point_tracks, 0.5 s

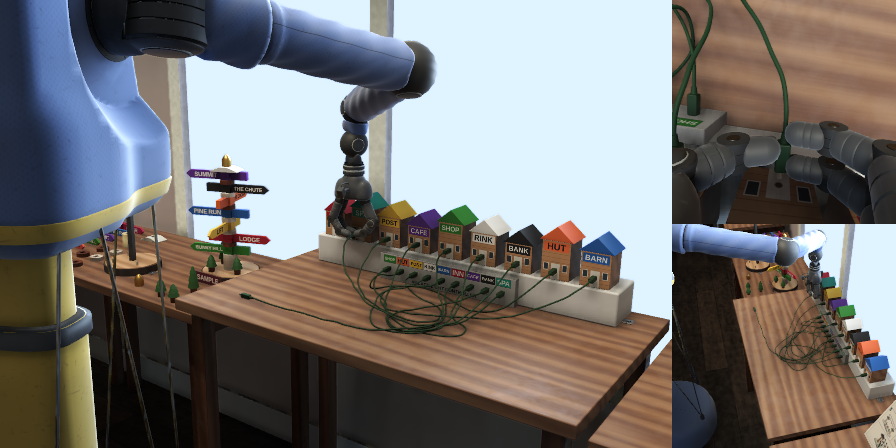R 49 35 2059, 0 97 25, -85 -14 52, 4, tips 0 -15 159, 15 10 160, -15 13 160. Base. Camera 649, 0 -97 -25
0: (352.7, 193.8, 2.028)
1: (356.0, 236.1, 2.053)
2: (348.8, 234.9, 2.065)
3: (0.000, -0.015, 0.159)
4: (0.015, 0.010, 0.160)
5: (-0.015, 0.013, 0.160)
base: (0.000, 0.000, 0.000)

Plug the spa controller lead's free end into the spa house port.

0: (356.5, 192.6, 2.042)
1: (359.3, 234.5, 2.067)
2: (353.2, 233.5, 2.078)
3: (0.000, 0.001, 0.148)
4: (0.015, -0.003, 0.153)
5: (-0.015, -0.001, 0.153)
